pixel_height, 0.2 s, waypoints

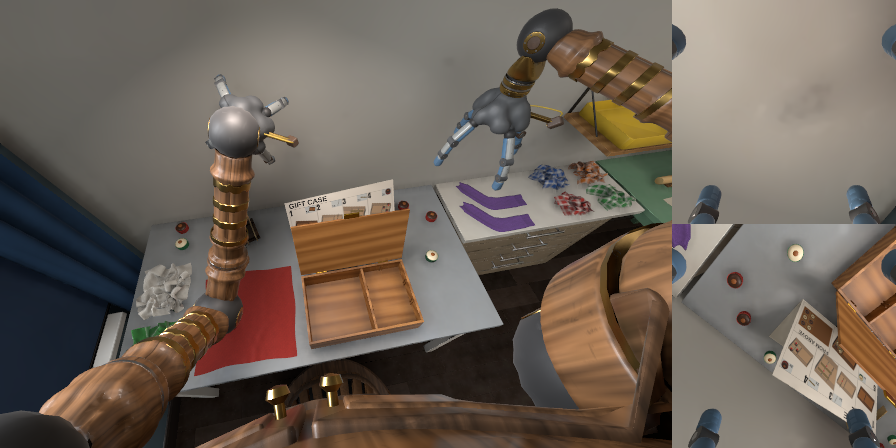R 384 496 562, 0 100 0, -98 0 -19, 195, tips 0 -110 179, 109 0 179, 0 109 179, -109 0 179. L -231 425 607, -22 51 83, 44 81 -38, 195, tips 0 110 179, 110 0 179, 0 -110 179, -110 0 179. Base. Camera 1010, 0 83 56, 100 0 0

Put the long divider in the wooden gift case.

R476154515500500500500 L236123591500498492500 B500500500
